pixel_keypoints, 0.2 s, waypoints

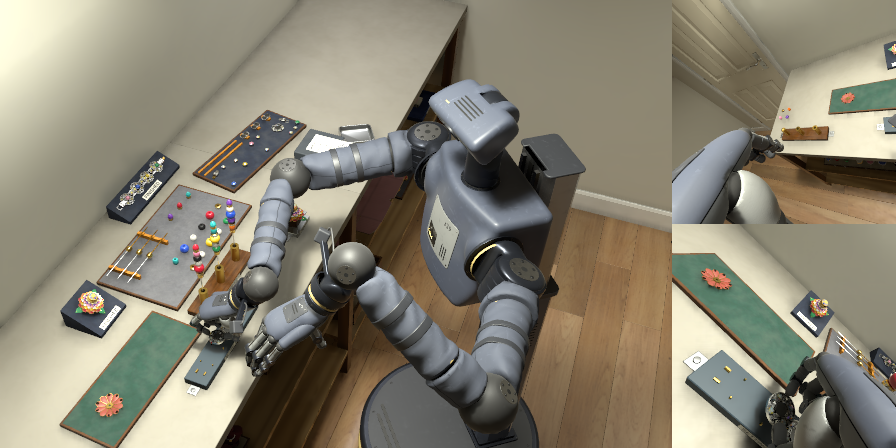R -266 253 1712, -3 72 70, -97 -20 16, 20, tips 17 22 107, 17 70 108, 6 45 63, -10 43 56, -22 41 51. L -82 214 1288, -1 72 69, 96 -19 20, 96, tips 15 12 123, 21 -106 124, 4 -106 125, -13 -107 122, -28 -104 102. Base. Camera 1420, 1 -72 -69

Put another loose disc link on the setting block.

R376622505386675506375671504t500503498i501495498m500500500r500499500l501499501 L448618500 B500500500
